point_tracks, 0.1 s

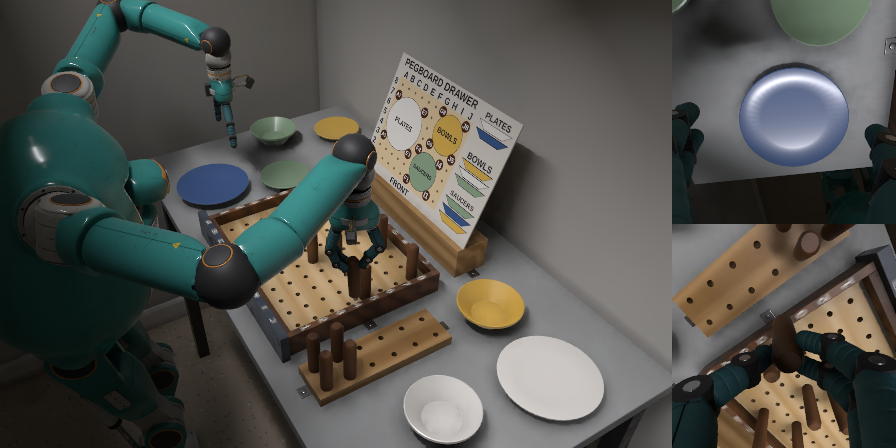R 34 71 1161, 2 79 62, -100 -1 4, 15, tips 0 -16 145, 12 17 146, -12 16 146. L -284 -251 1622, 2 78 62, 32 59 -74, 126, tips 0 75 145, 12 -74 147, -12 -74 147. Base. Camera 974, -2 -78 -62
0: (353.3, 209.7, 1.087)
1: (362.7, 260.9, 1.161)
2: (344.0, 260.7, 1.162)
3: (0.000, -0.016, 0.145)
4: (0.012, 0.017, 0.146)
5: (-0.012, 0.016, 0.146)
10: (220.8, 85.2, 1.547)
11: (232.3, 140.9, 1.567)
12: (221.6, 114.6, 1.676)
13: (0.000, 0.075, 0.145)
14: (0.012, -0.074, 0.147)
15: (-0.012, -0.074, 0.147)
base: (0.000, 0.000, 0.000)

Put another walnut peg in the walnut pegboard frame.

0: (346.4, 189.1, 1.108)
1: (351.7, 240.1, 1.183)
2: (341.0, 240.8, 1.182)
3: (0.000, 0.002, 0.137)
4: (0.012, 0.003, 0.141)
5: (-0.012, 0.003, 0.141)
10: (220.7, 85.1, 1.547)
11: (232.3, 140.8, 1.567)
12: (221.6, 114.5, 1.676)
